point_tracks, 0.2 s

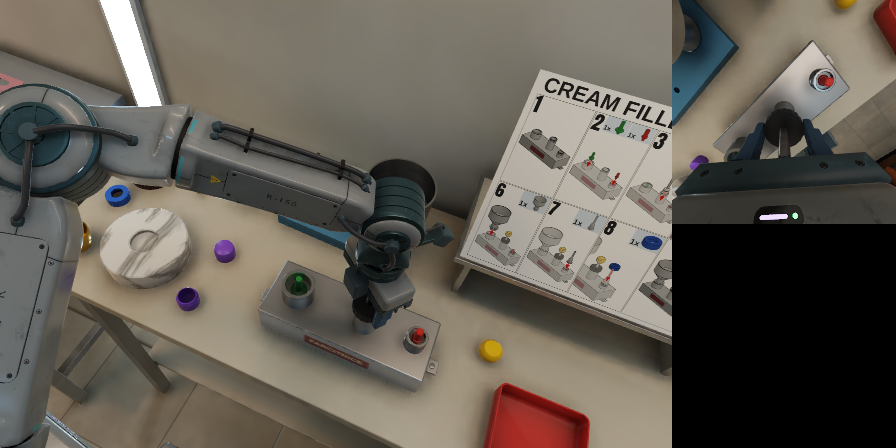R 51 122 700, -6 59 81, 45 74 -50, 53. Camera 765, 6 -59 -81
0: (379.4, 261.8, 0.603)
1: (356.9, 283.4, 0.718)
2: (380.3, 322.7, 0.682)

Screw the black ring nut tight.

0: (379.8, 261.6, 0.604)
1: (359.3, 285.5, 0.716)
2: (378.8, 319.7, 0.684)
